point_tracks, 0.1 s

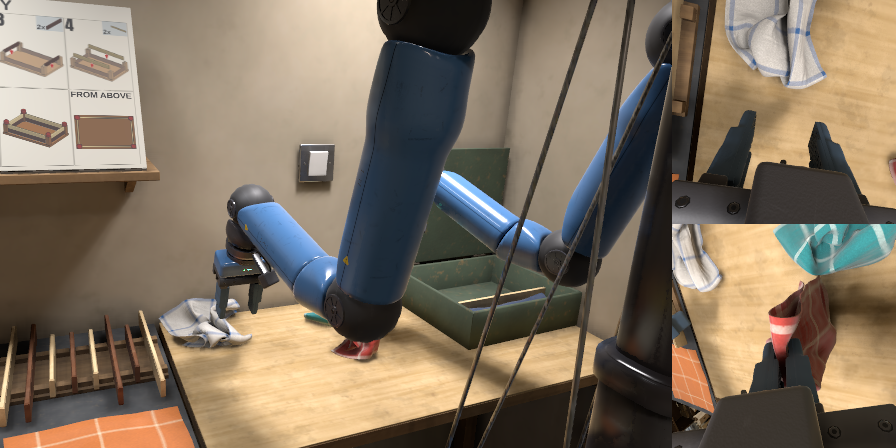R 63 89 1157, -51 85 15, 76 36 55, 10. L -187 157 1071, -20 84 51, 89 -7 45, 52. Base. Camera 549, 5 -96 -26
0: (397.2, 217.0, 1.140)
1: (360.7, 264.5, 1.149)
2: (371.4, 269.2, 1.166)
10: (243.2, 254.6, 1.010)
11: (254.2, 303.6, 1.088)
12: (217.4, 308.7, 1.055)
base: (0.000, 0.000, 0.000)

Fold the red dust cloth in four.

0: (407.9, 212.2, 1.157)
1: (371.7, 258.6, 1.168)
2: (380.3, 262.7, 1.182)
10: (243.1, 254.7, 1.010)
11: (254.1, 303.7, 1.088)
12: (217.3, 308.7, 1.055)
